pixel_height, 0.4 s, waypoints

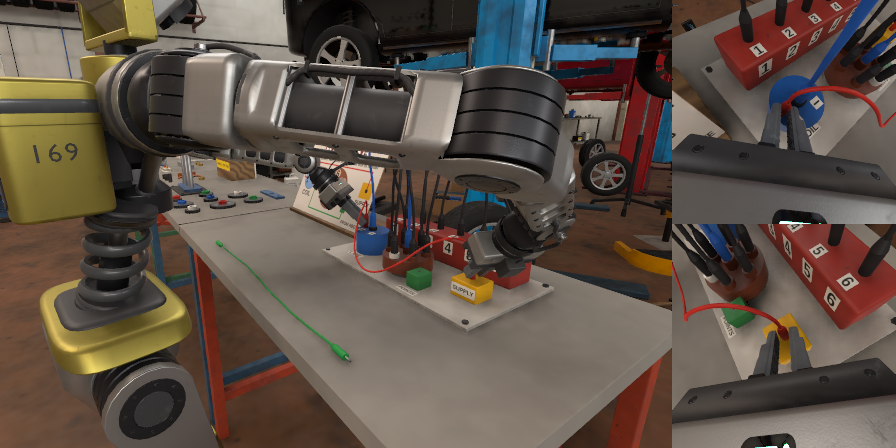R 257 289 661, -15 71 69, 98 -1 22, 15. L 65 274 960, 68 70 -21, -29 0 -96, 10. Base. Camera 355, 0 28 96, 100 1 0

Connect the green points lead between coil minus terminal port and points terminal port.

R475270065500500501510 L362219081500500500515 B500500500
